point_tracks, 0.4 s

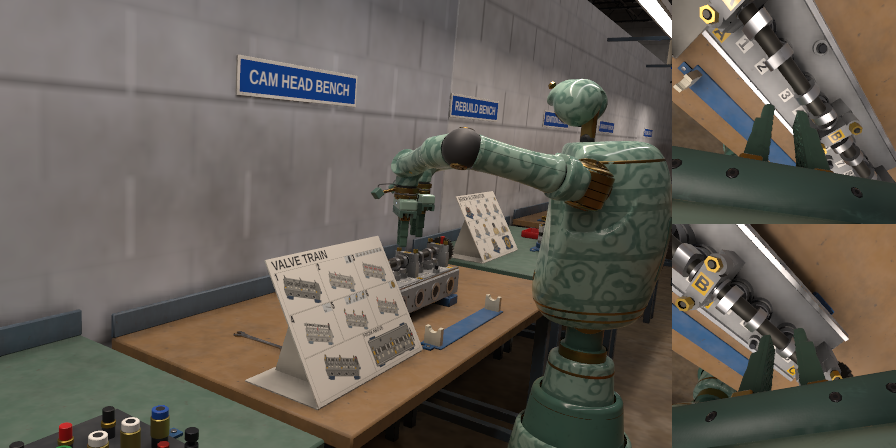R 246 25 1853, -6 99 16, -38 -17 91, 22. L 182 48 1674, -6 98 16, -7 -17 98, 22. Base. Camera 534, 6 -99 -16
0: (418.6, 192.2, 1.834)
1: (418.7, 232.4, 1.834)
2: (411.8, 229.8, 1.872)
10: (404.5, 197.4, 1.654)
11: (399.6, 238.9, 1.694)
12: (402.2, 241.8, 1.653)
base: (0.000, 0.000, 0.000)

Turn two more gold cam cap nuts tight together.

0: (423.5, 190.9, 1.857)
1: (427.0, 230.0, 1.871)
2: (413.4, 228.6, 1.882)
10: (410.9, 195.5, 1.685)
11: (400.9, 236.7, 1.715)
12: (414.0, 238.9, 1.692)
